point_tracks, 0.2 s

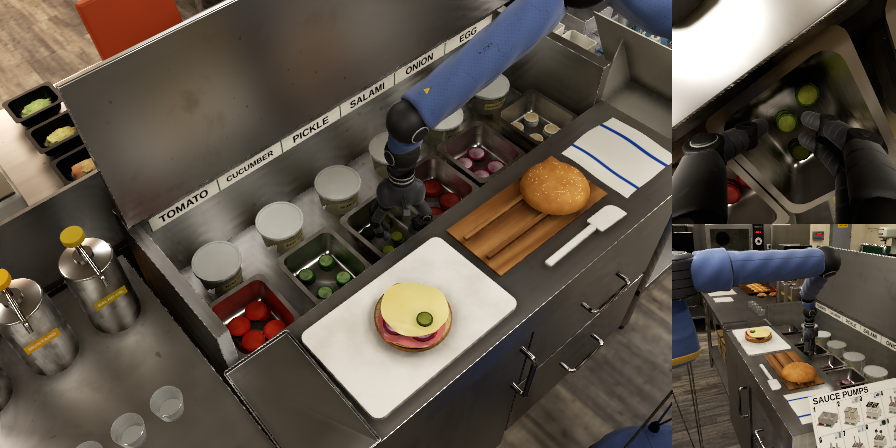R 154 11 1697, 5 63 77, -100 6 1, 41, tips 0 -32 177, 15 32 178, -15 31 178. Base. Camera 1369, -7 -64 -77
0: (399.6, 194.6, 1.604)
1: (411.0, 226.7, 1.697)
2: (385.7, 228.2, 1.697)
3: (0.000, -0.032, 0.177)
4: (0.015, 0.032, 0.178)
5: (-0.015, 0.031, 0.178)
base: (0.000, 0.000, 0.000)

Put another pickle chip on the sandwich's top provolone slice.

0: (399.2, 195.8, 1.608)
1: (410.6, 228.1, 1.699)
2: (385.3, 228.9, 1.702)
3: (0.000, -0.033, 0.177)
4: (0.015, 0.031, 0.178)
5: (-0.015, 0.031, 0.179)
